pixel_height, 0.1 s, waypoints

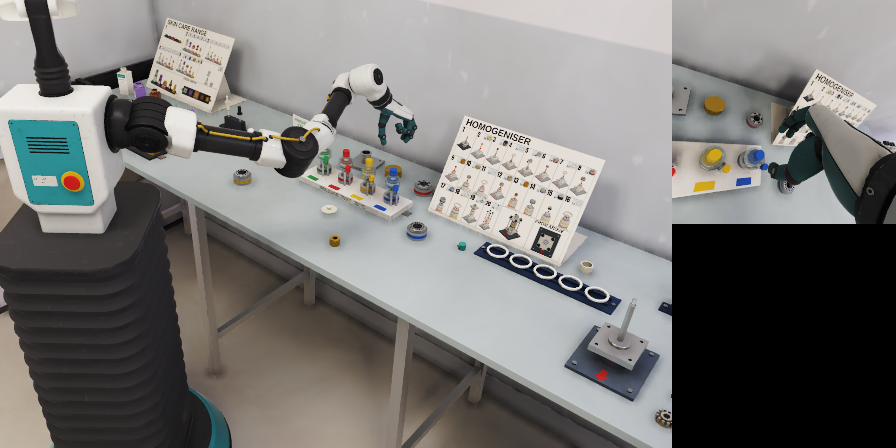R 183 789 1652, 0 100 0, 92 0 40, 50, tips 15 14 124, 24 79 125, 6 79 125, -10 40 66, -21 39 59. Base. Camera 1017, 1 55 84, 100 -2 0

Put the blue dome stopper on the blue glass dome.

done
